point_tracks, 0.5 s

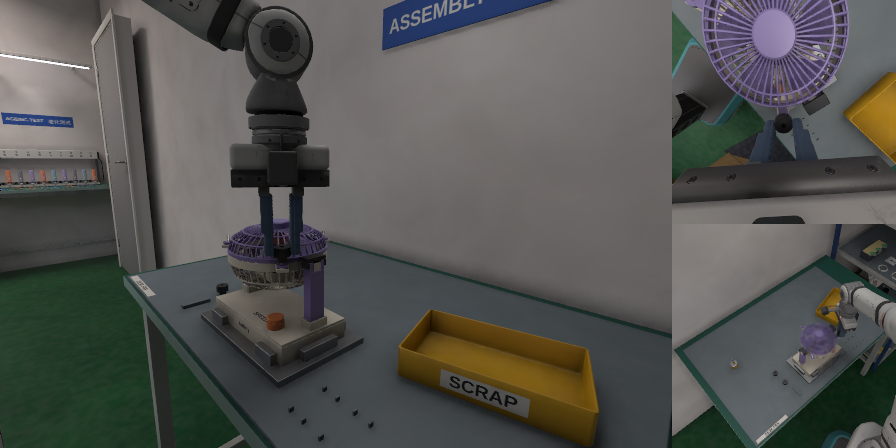R -67 26 413, -1 98 19, 97 -3 22, 21. Base. Camera 275, 1 -98 -19
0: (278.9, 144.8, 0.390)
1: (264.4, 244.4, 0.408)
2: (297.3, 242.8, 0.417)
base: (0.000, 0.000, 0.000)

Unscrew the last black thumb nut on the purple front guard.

0: (281.2, 144.9, 0.391)
1: (264.3, 247.4, 0.395)
2: (300.5, 239.8, 0.434)
